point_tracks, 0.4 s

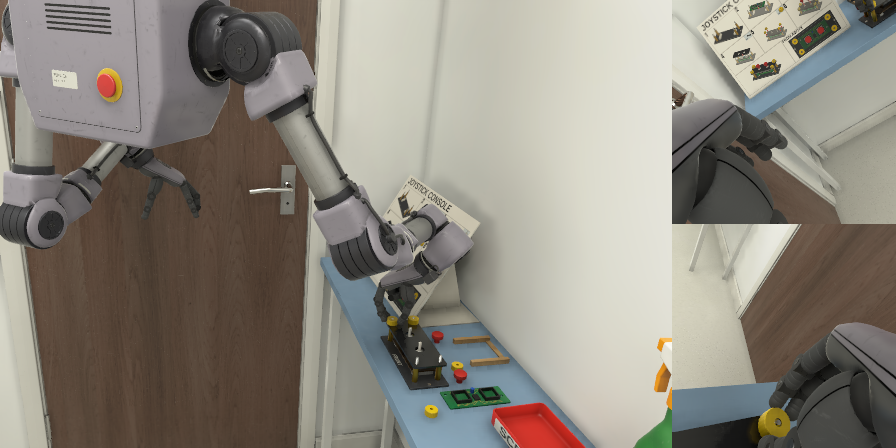R 128 208 1275, -6 94 33, -88 -21 43, 21, tips 16 28 124, 22 65 126, 5 64 125, -12 43 55, -28 40 50. L -400 -26 1380, -6 94 34, -94 7 -34, 96, tips 15 12 123, 26 -105 124, 5 -106 125, -16 -106 122, -40 -102 103. Base. Camera 1484, 6 -94 -34
0: (397.1, 267.0, 1.235)
1: (400.6, 318.7, 1.267)
2: (383.6, 313.5, 1.284)
3: (0.016, 0.028, 0.124)
4: (0.022, 0.065, 0.126)
5: (0.005, 0.064, 0.125)
6: (-0.012, 0.043, 0.055)
7: (-0.028, 0.040, 0.050)
10: (167.7, 163.9, 1.339)
11: (144.7, 213.7, 1.360)
12: (194.3, 210.8, 1.400)
13: (0.015, 0.012, 0.123)
14: (0.026, -0.105, 0.124)
15: (0.005, -0.106, 0.125)
16: (-0.016, -0.106, 0.122)
17: (-0.040, -0.102, 0.103)
base: (0.000, 0.000, 0.000)

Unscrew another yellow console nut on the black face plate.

0: (396.4, 267.3, 1.234)
1: (394.9, 322.0, 1.251)
2: (388.0, 310.9, 1.297)
3: (0.016, 0.024, 0.124)
4: (0.023, 0.070, 0.126)
5: (0.005, 0.069, 0.125)
6: (-0.012, 0.040, 0.063)
7: (-0.027, 0.038, 0.057)
10: (167.6, 164.1, 1.339)
11: (144.5, 213.9, 1.359)
12: (194.2, 211.1, 1.399)
